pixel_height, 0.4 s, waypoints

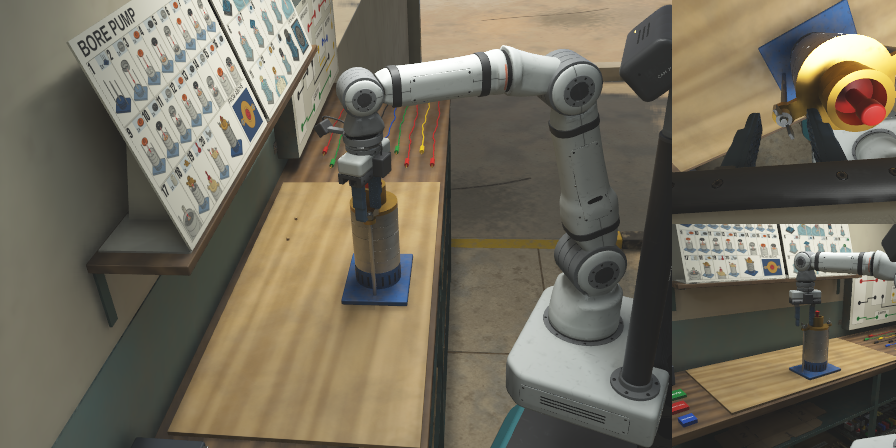R 3 653 1139, 0 100 0, 52 0 85, 42. Base. Camera 871, -4 51 86, 100 9 0

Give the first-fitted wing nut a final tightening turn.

R368207218500500500478 B500500500
